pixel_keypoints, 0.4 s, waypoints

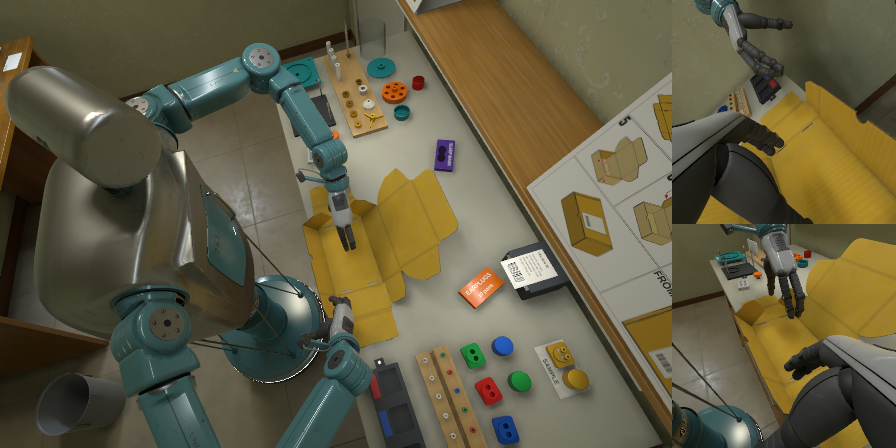R -36 230 854, -53 23 82, 52 -67 53, 96, tips 15 -12 123, 21 106 124, 4 106 125. L 18 14 994, 10 46 88, -27 -84 47, 96, tips 15 12 123, 21 -106 124, 4 -106 125. Base. Camera 993, -13 -45 -88

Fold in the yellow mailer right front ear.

R496695537444673504481644521t501501500i500500501m500500500 L504498574505500565514551568t500500500i500500500m500500500 B500500500
